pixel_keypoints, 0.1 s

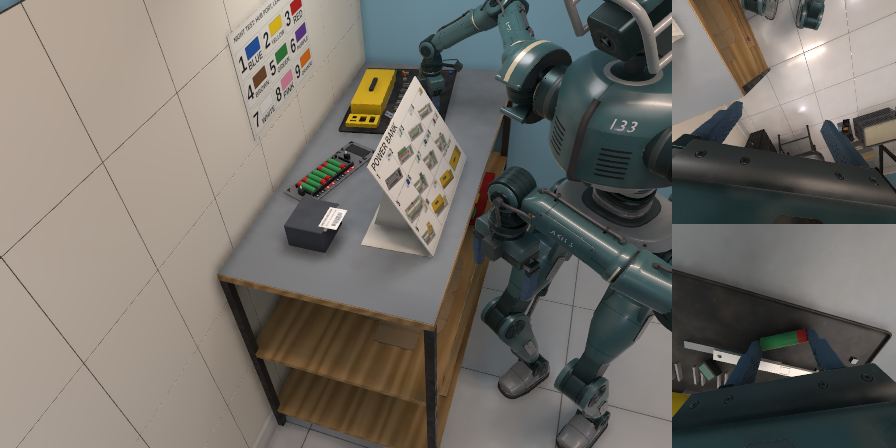R 320 -396 1863, 12 72 68, 22 65 -73, 64. L 313 95 1052, 13 72 68, 54 52 -66, 110. Base. Camera 1044, -13 -72 -68

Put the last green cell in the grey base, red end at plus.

R594267494590308493598324496
